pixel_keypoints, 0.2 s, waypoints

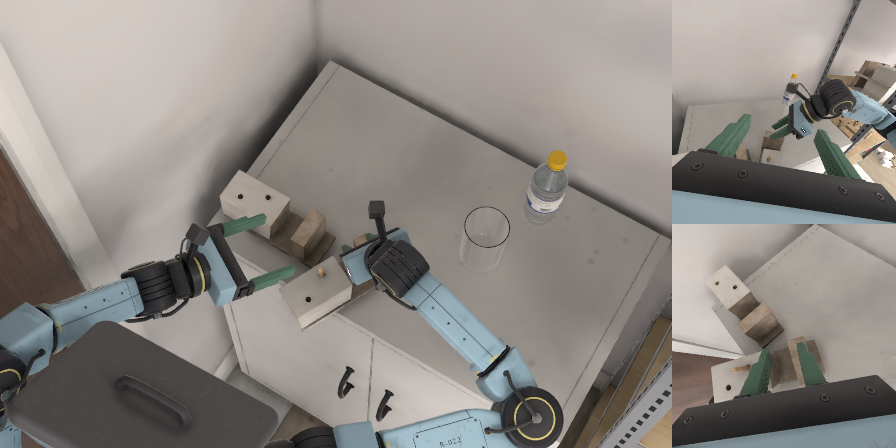R 40 37 1929, -28 -15 95, 89 -42 20, 36. L -99 34 1741, 85 -29 45, 47 80 -37, 88. Camera 1904, -1 -42 -91

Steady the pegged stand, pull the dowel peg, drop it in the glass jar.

R523543481489547483518526484 L367567499451572499420489499
